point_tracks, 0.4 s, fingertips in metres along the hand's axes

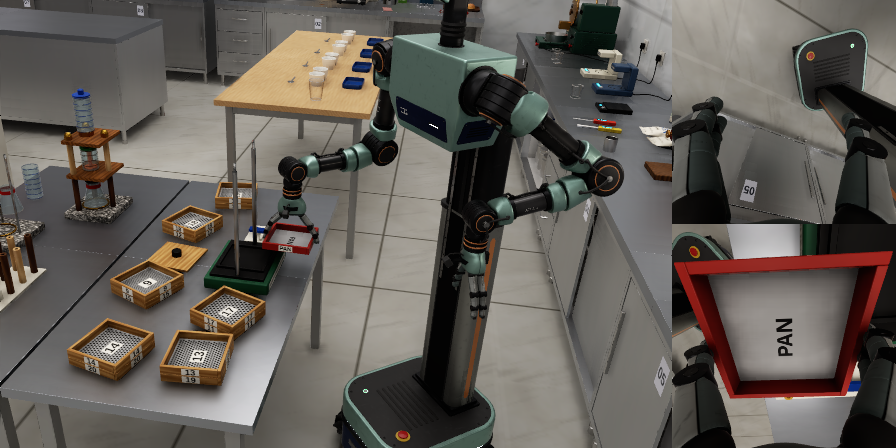R -143 44 2071, -4 89 45, -98 -12 13, 126, tips 0 -81 141, 12 83 140, -12 83 140. L 343 192 1693, -4 89 45, -22 -45 87, 126, tips 0 75 145, 12 -74 147, -12 -74 147. Base. Camera 1085, 4 -89 -45
0: (291.0, 202.9, 2.016)
1: (312.8, 239.3, 2.061)
2: (268.5, 234.0, 2.080)
3 thumb: (0.000, -0.081, 0.141)
4 index: (0.012, 0.083, 0.140)
5 middle: (-0.012, 0.083, 0.140)
10: (472.0, 256.4, 1.639)
11: (455.0, 281.4, 1.756)
12: (477.0, 311.8, 1.630)
13 thumb: (0.000, 0.075, 0.145)
14 index: (0.012, -0.074, 0.147)
15 middle: (-0.012, -0.074, 0.147)
base: (0.000, 0.000, 0.000)

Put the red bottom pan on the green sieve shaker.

0: (276.2, 210.4, 1.956)
1: (298.9, 247.6, 2.002)
2: (253.4, 242.2, 2.020)
3 thumb: (0.000, -0.053, 0.150)
4 index: (0.012, 0.059, 0.149)
5 middle: (-0.012, 0.060, 0.149)
10: (472.1, 256.6, 1.639)
11: (455.1, 281.6, 1.756)
12: (477.1, 312.0, 1.630)
